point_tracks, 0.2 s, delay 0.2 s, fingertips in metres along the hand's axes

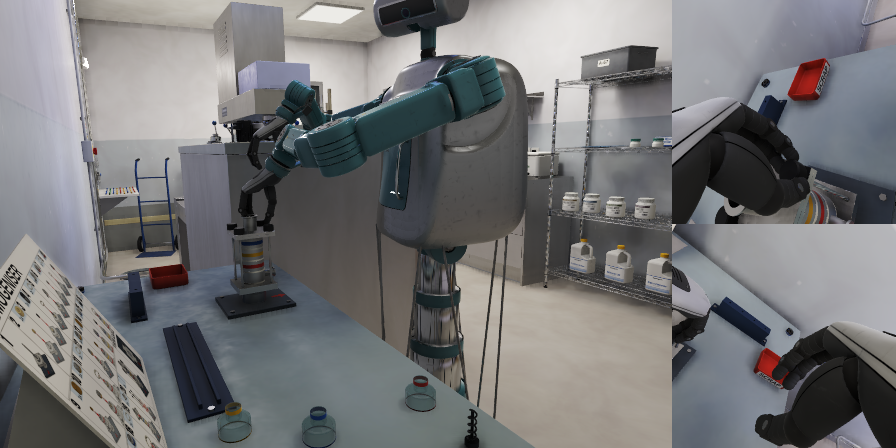R -195 -171 1275, 3 98 17, -96 8 -27, 38, tips 14 20 124, 24 73 125, 7 73 125. L -196 -9 1143, 3 98 17, 98 0 -20, 16, tips 18 -31 123, 23 -63 124, 6 -62 125. Base. Camera 393, -3 -98 -18
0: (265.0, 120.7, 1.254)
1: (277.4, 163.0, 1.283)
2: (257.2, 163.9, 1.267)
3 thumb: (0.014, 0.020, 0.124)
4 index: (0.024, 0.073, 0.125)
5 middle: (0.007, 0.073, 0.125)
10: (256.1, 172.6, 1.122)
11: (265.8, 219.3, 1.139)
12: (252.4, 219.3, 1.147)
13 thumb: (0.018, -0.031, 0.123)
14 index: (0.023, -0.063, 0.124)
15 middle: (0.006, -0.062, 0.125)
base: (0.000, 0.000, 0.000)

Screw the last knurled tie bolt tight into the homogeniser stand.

0: (264.8, 120.9, 1.255)
1: (277.2, 163.2, 1.284)
2: (257.1, 164.0, 1.268)
3 thumb: (0.015, 0.020, 0.124)
10: (255.5, 172.3, 1.121)
11: (260.1, 219.6, 1.133)
12: (257.1, 218.5, 1.151)
13 thumb: (0.018, -0.044, 0.120)
14 index: (0.022, -0.058, 0.122)
15 middle: (0.006, -0.055, 0.122)
